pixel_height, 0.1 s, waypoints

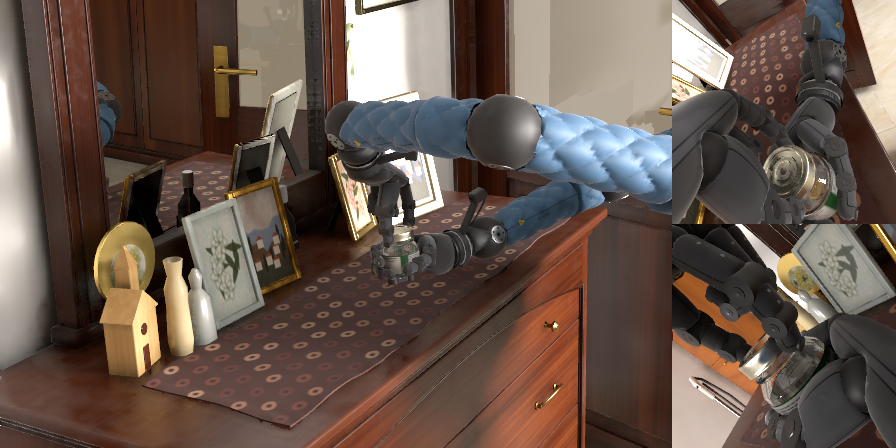R 63 582 1629, -28 3 -96, -96 0 28, 18, tips 16 31 120, 26 73 122, 6 58 121, -14 43 56. L 64 536 1661, 6 100 -3, -34 -1 -94, 24, tips 13 -21 122, 26 -79 124, 6 -44 66, -13 -41 58. Camera 688, -2 30 95, 100 5 0

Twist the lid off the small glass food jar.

R398267106500501500485t507541478i499487499m500482492r500499500 L396231153500485500485t511451476i495557469m500500498r500499499
